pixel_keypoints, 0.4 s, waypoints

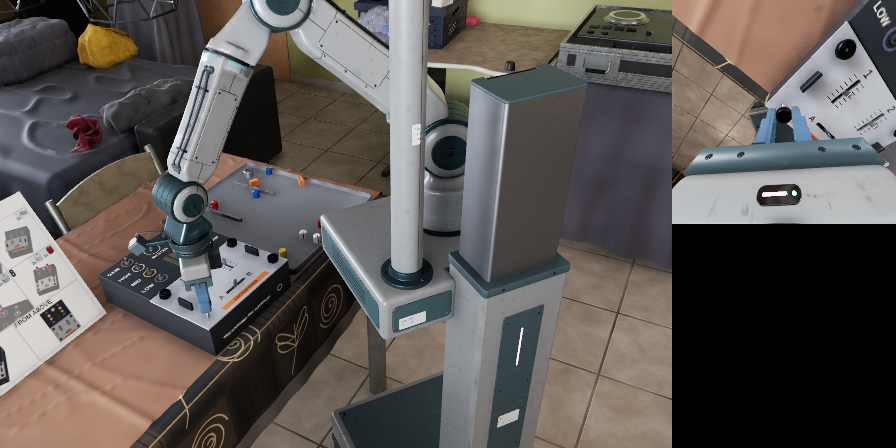R -242 142 1112, 5 83 56, -27 -53 80, 21. Base. Camera 842, -6 -83 -56

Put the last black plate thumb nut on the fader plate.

R356536501369620509368610493 B500500500
